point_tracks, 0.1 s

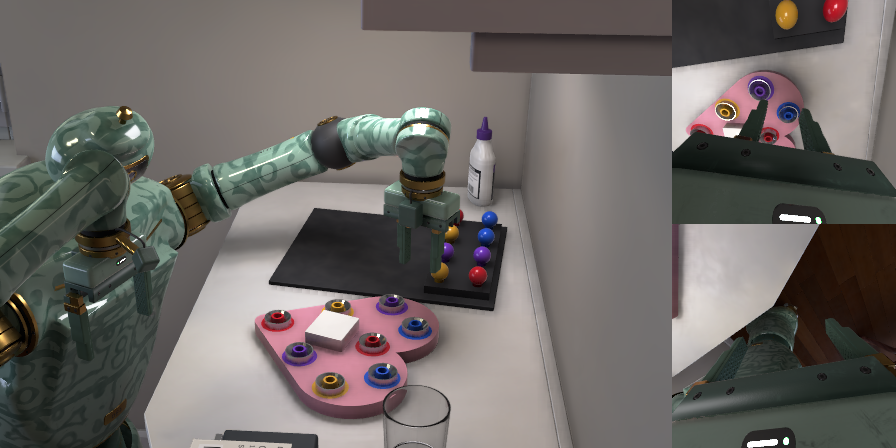R -293 137 1192, 1 90 44, -46 40 -80, 110. L 135 57 1431, 2 89 45, 83 24 -51, 45. Base. Camera 808, -1 -90 -44
0: (104.1, 246.5, 1.139)
1: (145.4, 303.3, 1.244)
2: (81.6, 351.2, 1.140)
10: (421.1, 190.5, 1.377)
11: (437.1, 264.0, 1.415)
12: (401.7, 253.4, 1.448)
base: (0.000, 0.000, 0.000)

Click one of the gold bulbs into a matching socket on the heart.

0: (104.1, 246.3, 1.139)
1: (145.4, 303.3, 1.244)
2: (81.7, 351.1, 1.140)
10: (431.4, 183.9, 1.419)
11: (446.4, 255.5, 1.458)
12: (411.8, 245.3, 1.490)
base: (0.000, 0.000, -0.001)
